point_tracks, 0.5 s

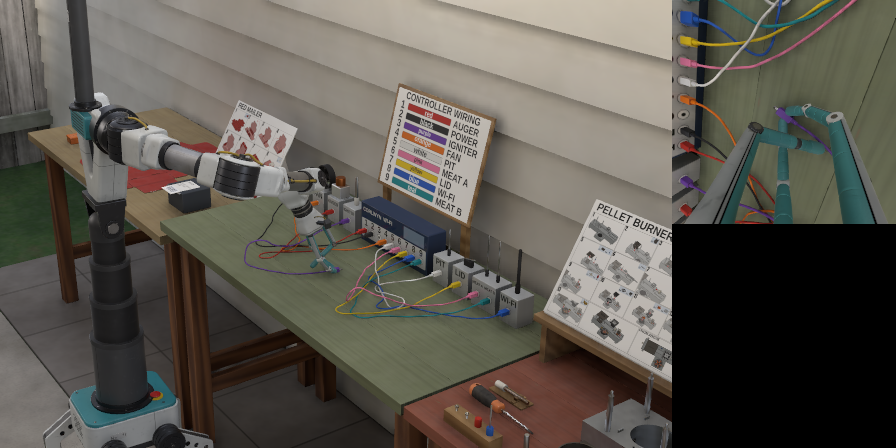R -6 126 3017, 41 79 46, -87 49 -5, 37, tips 0 53 154, 10 4 201, -10 4 201. Base. Camera 1330, 0 -92 -40
0: (315.4, 234.0, 2.962)
1: (341.4, 261.5, 3.018)
2: (324.3, 271.0, 3.016)
3: (0.000, 0.053, 0.154)
4: (0.010, 0.004, 0.201)
5: (-0.010, 0.004, 0.201)
base: (0.000, 0.000, 0.000)

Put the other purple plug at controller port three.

0: (314.3, 228.6, 2.954)
1: (338.0, 257.3, 3.011)
2: (325.3, 264.5, 3.009)
4: (-0.006, 0.003, 0.196)
5: (0.006, 0.004, 0.196)
